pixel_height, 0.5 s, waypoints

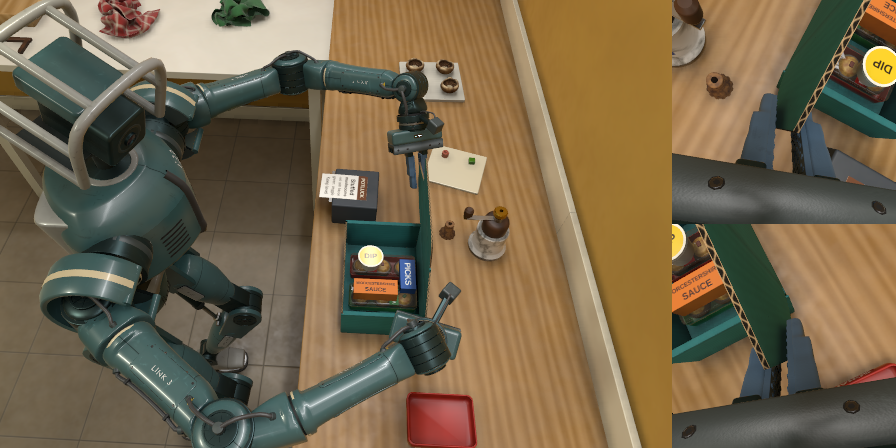R 173 884 412, 18 81 55, 95 0 -32, 7. L 193 883 758, 14 81 -58, -97 0 -23, 13. Base. Camera 1054, 1 81 59, 100 -1 0

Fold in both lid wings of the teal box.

R411317170500543501497 L407184170500455499494 B500500500
